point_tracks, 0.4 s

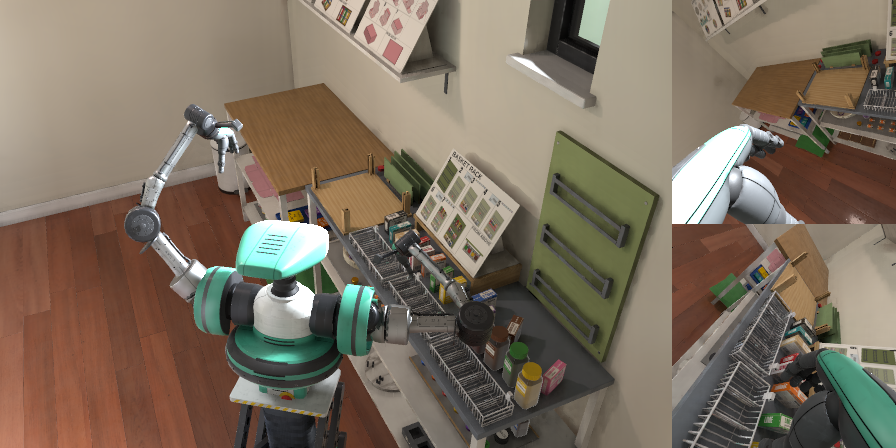R 232 140 2061, 32 70 64, -29 -57 77, 70, tips 15 4 124, 21 89 126, 4 90 125, -12 90 122, -27 92 108. L -330 -197 1902, 4 80 60, -23 59 -78, 96, tips 15 12 123, 21 -106 124, 4 -106 125, -13 -107 122, -28 -104 102. Base. Camera 1543, -4 -80 -60
0: (395.8, 240.5, 1.984)
1: (410.4, 273.9, 2.026)
2: (400.1, 257.0, 2.096)
3: (0.015, 0.004, 0.124)
4: (0.021, 0.089, 0.126)
5: (0.004, 0.090, 0.125)
6: (-0.012, 0.090, 0.122)
7: (-0.027, 0.092, 0.108)
10: (221.1, 123.2, 1.830)
11: (220.0, 168.3, 1.857)
12: (233.7, 149.0, 1.947)
13: (0.015, 0.012, 0.123)
14: (0.021, -0.106, 0.124)
15: (0.004, -0.106, 0.125)
16: (-0.013, -0.107, 0.122)
17: (-0.028, -0.104, 0.102)
base: (0.000, 0.000, 0.000)

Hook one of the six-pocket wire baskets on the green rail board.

0: (402.8, 263.8, 2.013)
1: (419.4, 294.4, 2.058)
2: (406.8, 277.7, 2.125)
4: (0.021, 0.090, 0.125)
5: (0.004, 0.089, 0.125)
10: (221.1, 123.3, 1.830)
11: (219.9, 168.4, 1.857)
12: (233.6, 149.0, 1.947)
